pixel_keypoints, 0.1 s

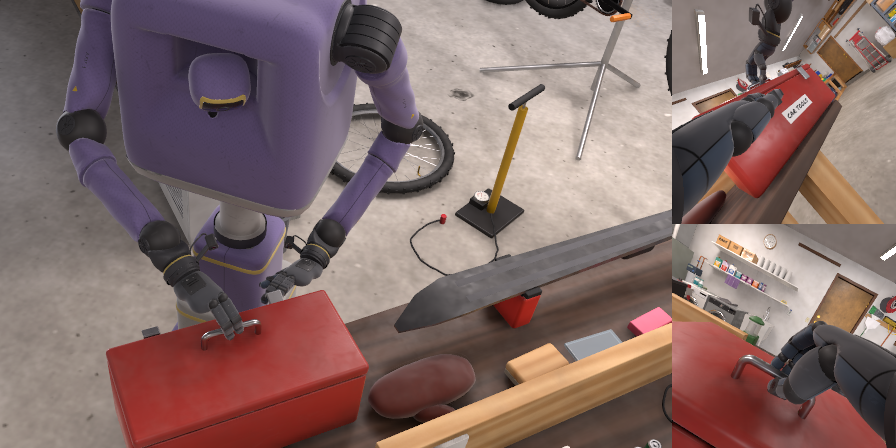R -183 182 1328, 42 84 33, 44 13 -89, 10, tips 17 22 106, 26 48 107, 7 48 107. L -117 174 1597, -36 93 4, 25 6 97, 26, tips 51 -88 64, 26 -129 85, 7 -129 85. Camera 2149, 10 -73 -67

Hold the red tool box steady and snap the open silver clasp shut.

R362570501393652498397657505t502523493i500489493m500494496 L466534489448613487442614491t500499500i500500500m500500500
